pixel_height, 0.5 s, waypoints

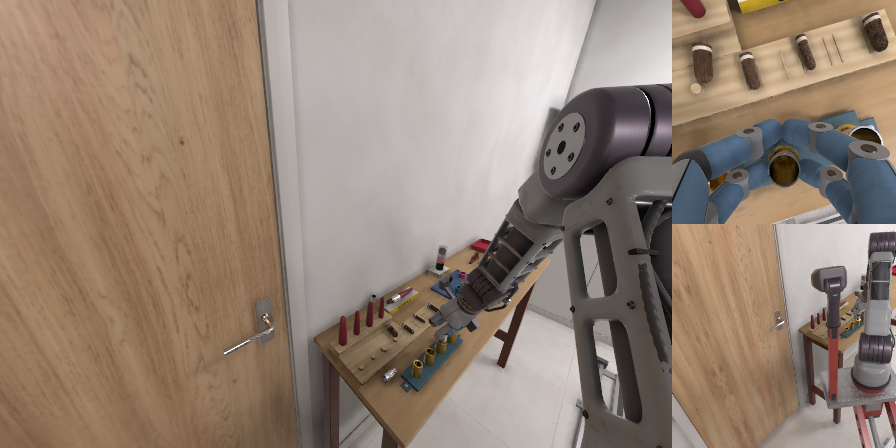R 322 538 537, -15 91 38, 93 0 38, 0, tips 18 -8 143, 18 6 143, -18 17 146, -18 -17 146. Base. Camera 617, 0 34 94, 100 0 0

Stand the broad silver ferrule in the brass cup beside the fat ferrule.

R440328077500500500515t500489503i500512503m500500499r500499499 B500500500
